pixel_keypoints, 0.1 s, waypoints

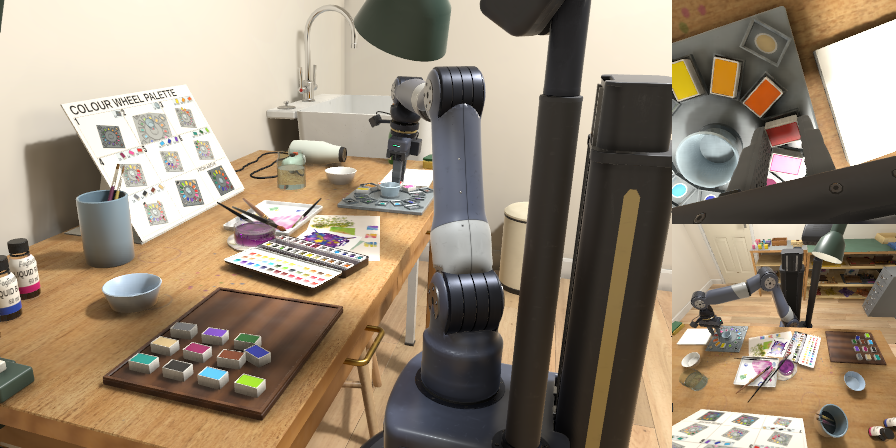R 154 -108 1478, -7 90 42, 35 -37 86, 29. Base. Camera 402, -1 -95 -32

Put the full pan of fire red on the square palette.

R562366509558440505562434500 B500500500
